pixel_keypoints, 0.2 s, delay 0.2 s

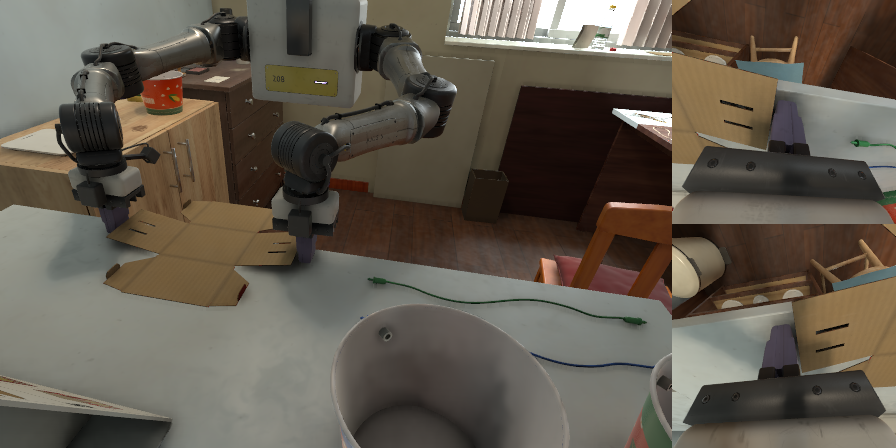R -387 -2 687, -7 85 52, 98 15 -11, 0. L -48 44 642, -2 85 52, 98 11 -14, 0. Base. Camera 1250, 5 -85 -52

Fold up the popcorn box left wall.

R270398495282493496295495494 L465440503 B500500500
